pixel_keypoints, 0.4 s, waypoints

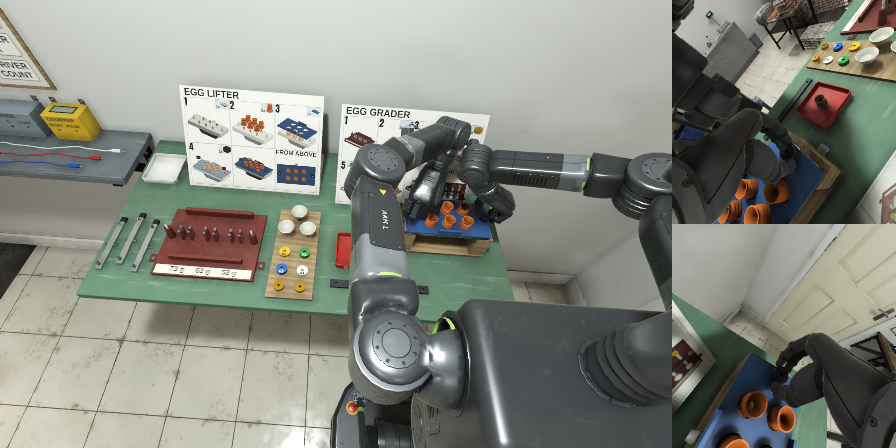R 407 -22 919, -5 57 82, 99 10 -1, 22, tips 17 28 124, 24 66 125, 6 65 125, -11 43 56, -22 41 51. L 208 -38 918, -5 58 81, 45 -72 54, 22, tips 14 -28 125, 23 -65 125, 6 -64 126, -10 -43 56, -22 -42 51. Base. Camera 842, 4 -58 -81

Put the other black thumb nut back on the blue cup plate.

R668441494640490488656482502t500498500i500502500m500503500r501499500l500500500 L587431495574466499576487492t500503500i500497500m500497500r500500500l501501501
